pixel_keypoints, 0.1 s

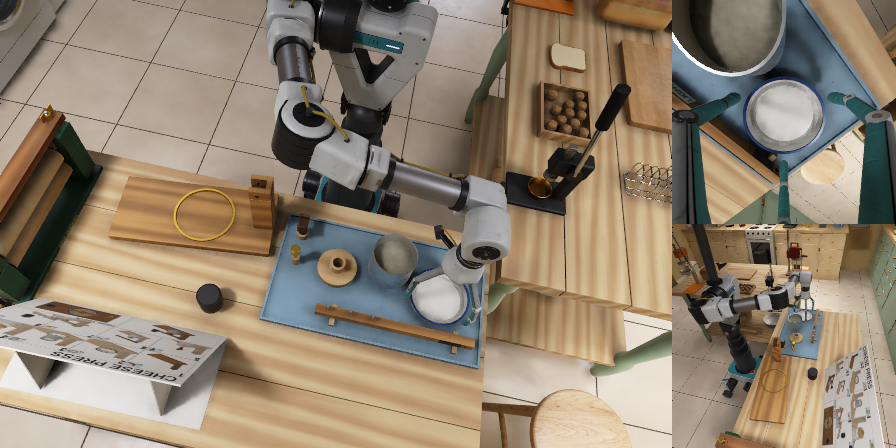R 241 156 1111, -8 47 88, 99 -3 11, 147, tips 0 -80 200, 69 40 200, -69 40 200. Base. Camera 1079, 8 -47 -88

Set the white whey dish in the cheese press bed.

R618575511569607510636601510t500500500i500500499m500500499 B500500500
